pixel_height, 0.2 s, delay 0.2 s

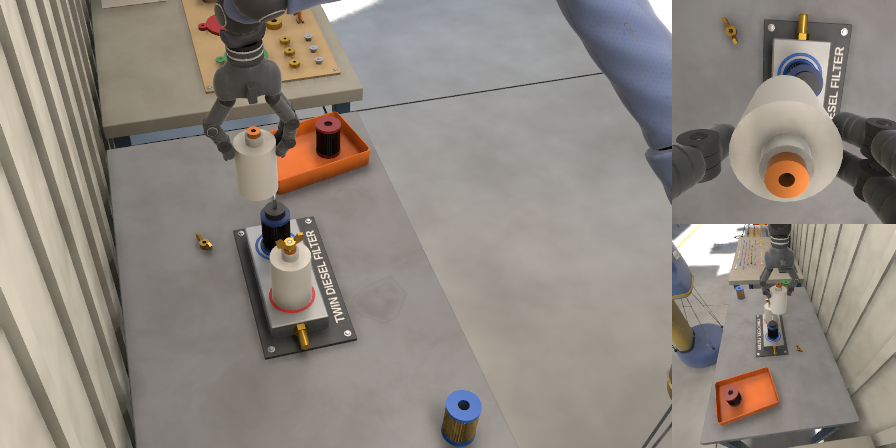R -136 877 1093, 1 100 -1, 97 -1 25, 66, tips 0 -45 176, 15 43 178, -15 44 178. Base. Camera 1164, 1 70 72, 100 -1 0

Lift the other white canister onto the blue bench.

R222188221500500500485t500520496i500485498m500482497
